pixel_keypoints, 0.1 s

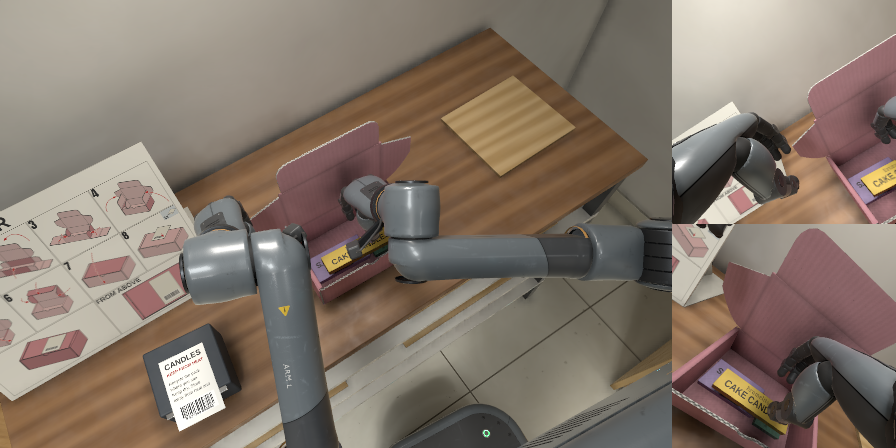R 46 -1 857, 6 47 88, -49 -75 44, 37, tips 17 19 124, 26 73 125, 6 73 125, -13 40 66. L -133 24 741, 16 35 92, 51 77 -38, 33, tips 17 -22 123, 26 -71 124, 6 -72 124, -13 -40 67. Base. Camera 858, -7 -47 -88

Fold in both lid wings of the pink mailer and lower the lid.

R548415482554491485537459482t500502500i500498500m500498500r500500500 L386462506424530504408487506t500500500i500500500m500500500r500500500 B500500500
